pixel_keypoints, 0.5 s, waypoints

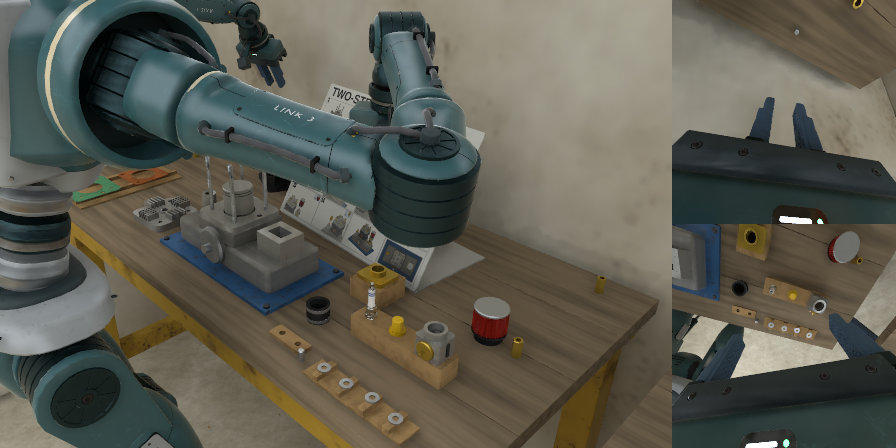R 75 -41 849, -1 88 47, 96 14 -25, 110. L -153 -361 1563, 27 57 78, -85 -24 47, 26. Base. Camera 619, 0 -89 -46

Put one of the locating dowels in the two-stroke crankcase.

R558325499 L424304537433353535448356536 B500500500
